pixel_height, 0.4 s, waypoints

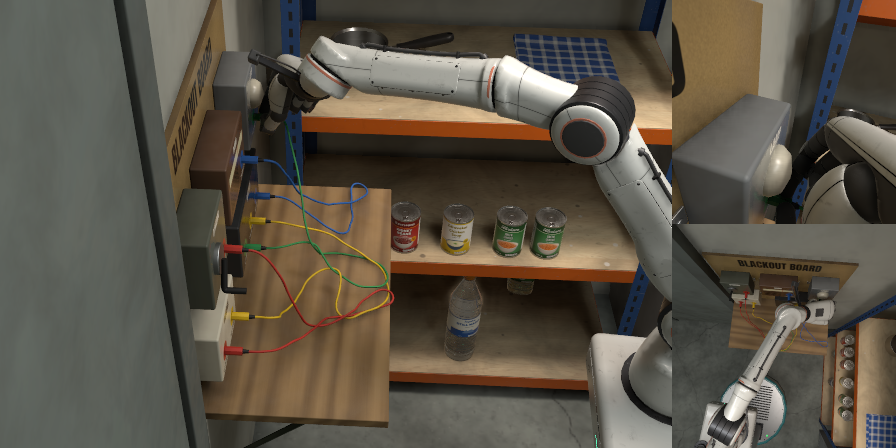R -130 931 1385, -46 88 10, 7 -8 99, 0, tips 21 53 154, 26 79 157, 9 64 89, -15 61 80, -31 59 73. Base. Camera 1160, 0 65 76, 100 -1 0

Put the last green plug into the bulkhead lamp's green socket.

R262118231500500500501t500498500i500502500m500500500r500500500l500500501 B500500500
